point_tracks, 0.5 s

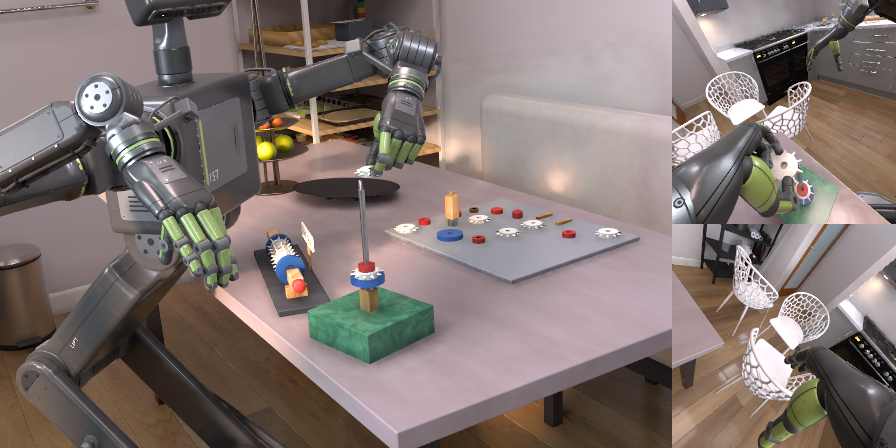R -171 49 1012, 8 95 31, 76 14 -64, 96, tips 15 -12 123, 21 106 124, 4 106 125, -13 107 122, -28 104 102. L 56 -80 1317, -36 90 25, -9 -30 95, 20, tips 17 -22 107, 17 -70 108, 6 -45 65, -10 -42 58, -22 -41 53. Base. Camera 604, -8 -95 -30
0: (181.7, 167.8, 0.976)
1: (165.2, 255.1, 1.049)
2: (226.8, 271.7, 0.975)
3: (0.015, -0.012, 0.123)
4: (0.021, 0.106, 0.124)
5: (0.004, 0.106, 0.125)
6: (-0.013, 0.107, 0.122)
7: (-0.028, 0.104, 0.102)
10: (398.8, 102.1, 1.287)
11: (368.7, 169.9, 1.336)
12: (372.0, 176.0, 1.298)
13: (0.017, -0.022, 0.107)
14: (0.017, -0.070, 0.108)
15: (0.006, -0.045, 0.065)
16: (-0.010, -0.042, 0.058)
17: (-0.022, -0.041, 0.053)
base: (0.000, 0.000, 0.000)

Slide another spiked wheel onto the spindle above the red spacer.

0: (181.7, 167.7, 0.976)
1: (165.2, 255.0, 1.049)
2: (226.8, 271.5, 0.975)
10: (387.1, 109.8, 1.288)
11: (357.9, 178.3, 1.330)
12: (359.8, 182.2, 1.306)
13: (0.017, -0.025, 0.106)
14: (0.017, -0.066, 0.106)
15: (0.006, -0.044, 0.065)
16: (-0.010, -0.042, 0.057)
17: (-0.021, -0.041, 0.053)
